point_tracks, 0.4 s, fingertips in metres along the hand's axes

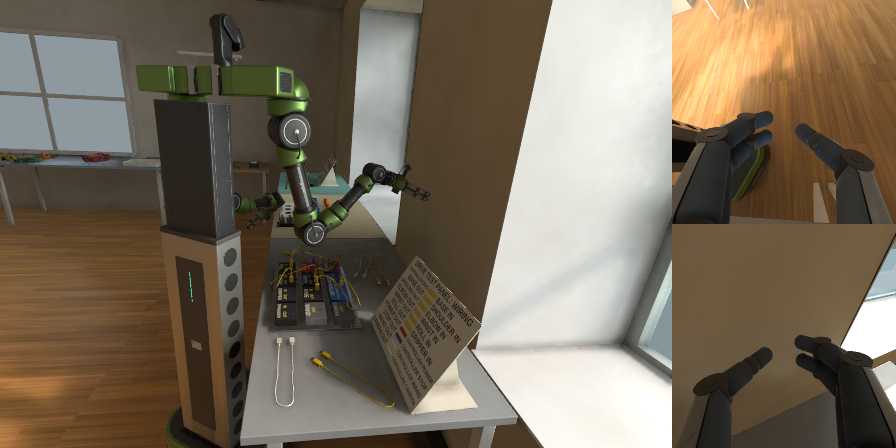R 366 -118 1386, 89 45 -11, -22 21 -95, 24, tips 0 -21 145, 12 20 146, -12 20 147. L -489 22 1896, -73 68 -1, -4 -3 100, 24, tips 0 21 145, 12 -20 147, -12 -20 146. Base. Camera 738, 5 -95 -32
0: (397.7, 181.4, 1.398)
1: (424.0, 193.5, 1.407)
2: (424.4, 194.9, 1.365)
3 thumb: (0.000, -0.021, 0.145)
4 index: (0.012, 0.020, 0.146)
5 middle: (-0.012, 0.020, 0.147)
10: (263.5, 212.4, 1.898)
11: (248.7, 226.8, 1.918)
12: (247.0, 227.1, 1.874)
13 thumb: (0.000, 0.021, 0.145)
14 index: (0.012, -0.020, 0.147)
15 middle: (-0.012, -0.020, 0.146)
base: (0.000, 0.000, 0.000)

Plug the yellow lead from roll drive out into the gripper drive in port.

0: (397.6, 181.4, 1.397)
1: (424.0, 193.4, 1.405)
2: (424.3, 194.9, 1.363)
10: (263.4, 212.3, 1.896)
11: (248.6, 226.8, 1.917)
12: (246.9, 227.1, 1.873)
base: (-0.024, 0.021, -0.126)
